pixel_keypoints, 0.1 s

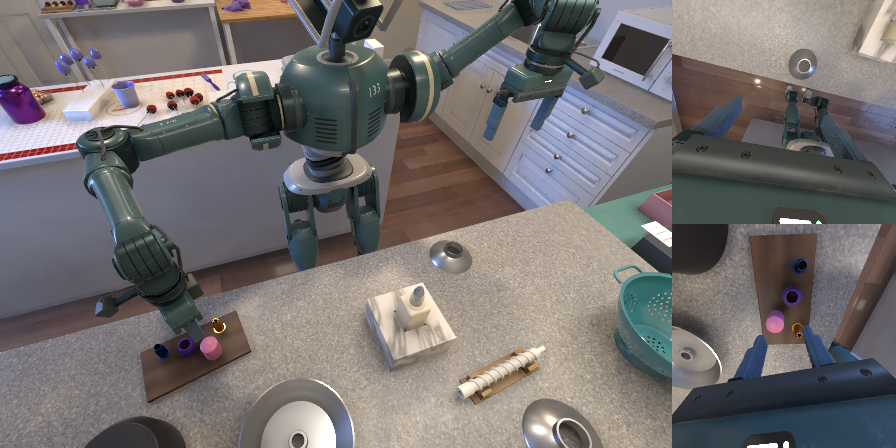R -277 189 618, -1 68 73, -65 -56 51, 50. L 368 -198 668, -1 68 73, -94 24 -24, 110. Base. Camera 705, 1 -68 -73

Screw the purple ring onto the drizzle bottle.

R319615539350680535336641533 B500500500
